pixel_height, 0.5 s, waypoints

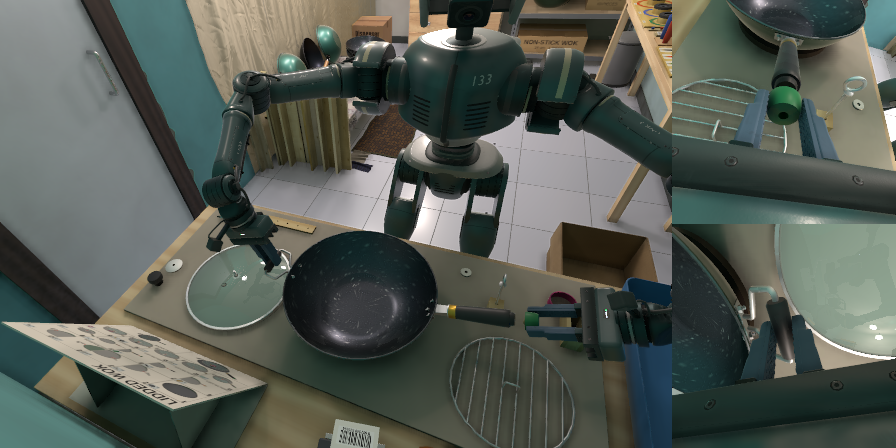R -218 641 555, 31 94 -13, -87 34 36, 17. L 298 607 340, -81 47 35, 39 -1 92, 31. Base. Camera 748, -7 69 72, 100 10 0

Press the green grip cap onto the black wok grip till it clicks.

R271259108500500499495 L523319136500501500469 B500500500
